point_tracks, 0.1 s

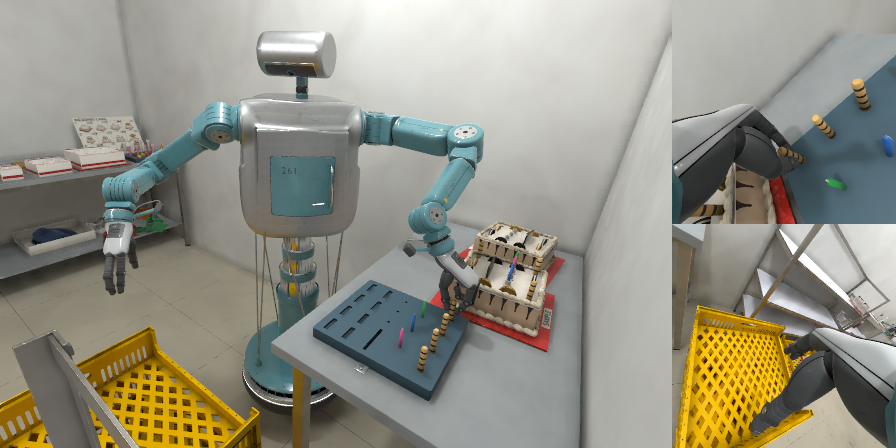R -532 133 841, -5 92 38, 19 38 -90, 96, tips 15 -12 123, 21 106 124, 4 106 125. L 280 199 784, -5 92 38, -81 -26 52, 1, tips 15 -33 124, 16 -56 125, 7 -43 72. Base. Camera 506, 5 -92 -38
0: (116.5, 232.1, 0.795)
1: (134.0, 263.8, 0.893)
2: (116.6, 287.9, 0.788)
3: (0.015, -0.012, 0.123)
4: (0.021, 0.106, 0.124)
5: (0.004, 0.106, 0.125)
10: (463.2, 262.3, 0.738)
11: (448.6, 304.9, 0.790)
12: (457.6, 308.4, 0.779)
13: (0.015, -0.033, 0.124)
14: (0.016, -0.056, 0.125)
15: (0.007, -0.043, 0.072)
base: (0.000, 0.000, 0.000)

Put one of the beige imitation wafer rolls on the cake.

10: (463.8, 259.3, 0.735)
11: (449.5, 302.4, 0.786)
12: (457.9, 305.7, 0.776)
13: (0.016, -0.044, 0.121)
14: (0.018, -0.046, 0.122)
15: (0.007, -0.043, 0.069)
